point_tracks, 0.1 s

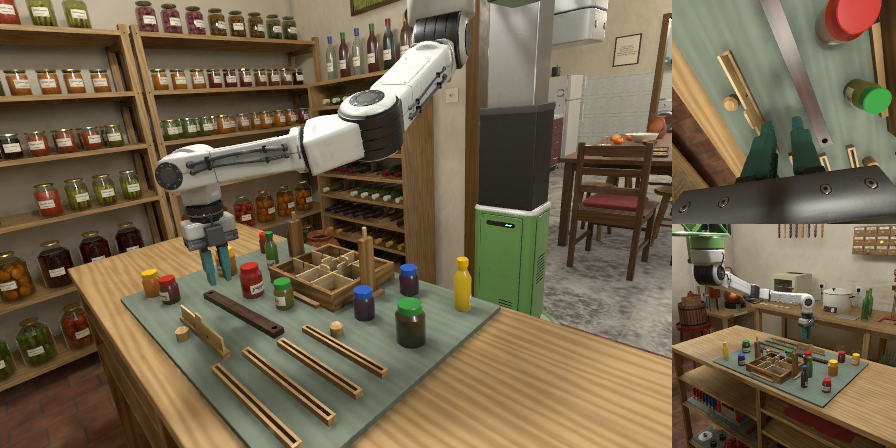R -237 105 761, 10 95 30, 84 -24 49, 20. Base. Camera 430, -9 -95 -29
0: (206.2, 218.4, 0.725)
1: (208.1, 278.0, 0.751)
2: (227.7, 271.9, 0.771)
base: (0.000, 0.000, 0.000)

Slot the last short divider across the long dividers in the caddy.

0: (185.8, 232.1, 0.703)
1: (188.1, 293.6, 0.726)
2: (207.9, 286.1, 0.751)
